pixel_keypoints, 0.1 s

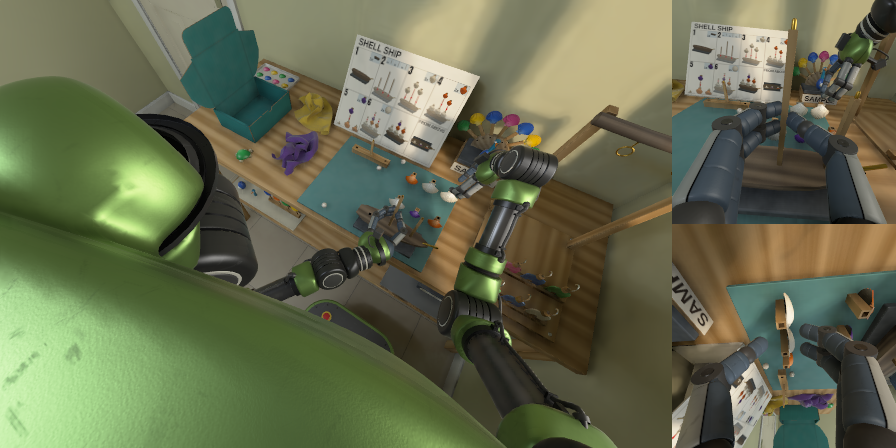R 376 -119 734, -26 24 94, -54 77 -34, 35, tips 0 -27 145, 12 25 146, -12 25 147. L 158 -27 654, 52 -75 42, 86 47 -22, 1, tips 0 10 145, 12 -9 146, -12 -9 146. Base. Camera 1492, 0 -44 -90

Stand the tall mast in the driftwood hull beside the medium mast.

R656413500626429502617452498t500500500i500501500m500501500 L537537510558487511554484508t500483492i500516492m500516492 B500500500
